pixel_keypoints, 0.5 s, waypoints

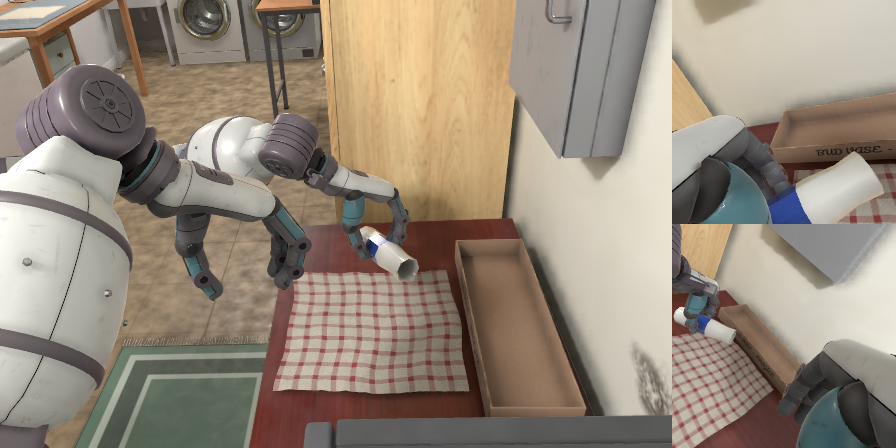R -107 61 669, 6 84 54, 94 -24 26, 56, tips 22 22 153, 30 97 155, 6 99 154. L 79 37 1047, 20 89 42, -89 34 -31, 41, tips 22 -27 153, 30 -87 154, 6 -88 154. Base. Camera 703, -6 -84 -54

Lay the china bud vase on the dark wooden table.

R391442500372590498443562502t500493500i500504500m500501500 L507485462500576481525571465t502477495i500516496m500510497 B500500500
